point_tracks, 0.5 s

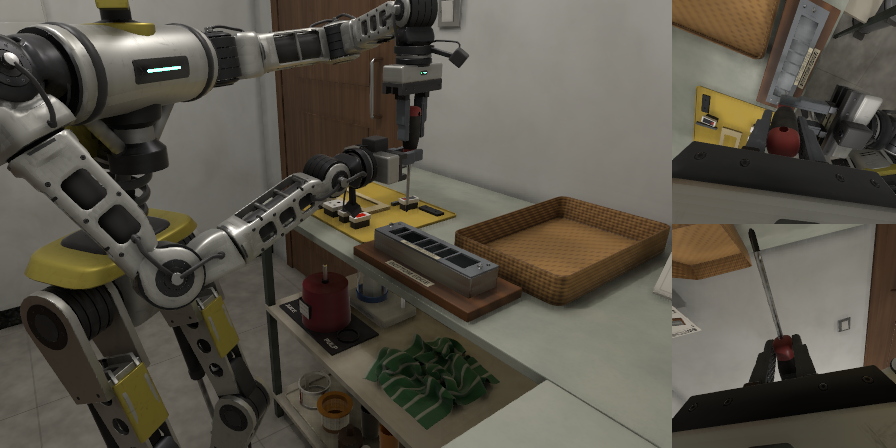R 139 -133 904, 74 -26 62, -67 -27 69, 23. L 140 -171 890, 2 93 38, -74 27 -61, 33. Base. Camera 1246, -2 -93 -37
0: (364.0, 164.7, 0.830)
1: (417.8, 154.6, 0.889)
2: (400.1, 150.8, 0.919)
10: (412.5, 63.3, 0.845)
11: (400.6, 133.3, 0.874)
12: (419.1, 129.0, 0.907)
base: (0.000, 0.000, 0.000)

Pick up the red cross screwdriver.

0: (363.9, 164.7, 0.830)
1: (423.1, 155.7, 0.880)
2: (395.0, 149.7, 0.928)
10: (412.4, 63.4, 0.845)
11: (402.4, 133.0, 0.877)
12: (417.4, 129.5, 0.904)
